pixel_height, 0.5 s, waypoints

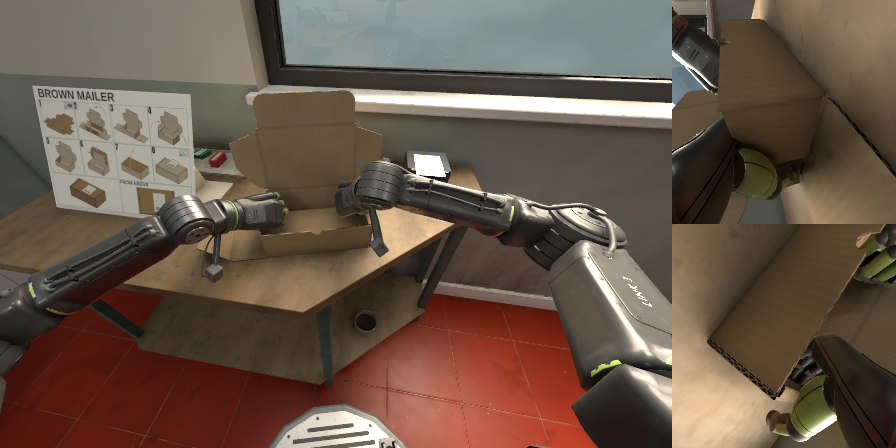R 70 386 466, 47 59 66, -88 39 28, 46, tips 11 15 124, 21 75 125, 4 76 125, -12 76 122, -27 78 109. L -158 400 445, -9 62 78, -99 1 -12, 0, tips 16 -39 123, 21 -51 126, 3 -50 123, -12 -48 121, -27 -52 108. Base. Head -5 44. Camera 421, 0 69 72, 100 0 0

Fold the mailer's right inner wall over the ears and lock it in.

R361207037492489513488t509509501i500497500m500499501r500500500l500500500 L273219011502500500501t505463479i498524488m501507496r501505497l500500500 B500500500
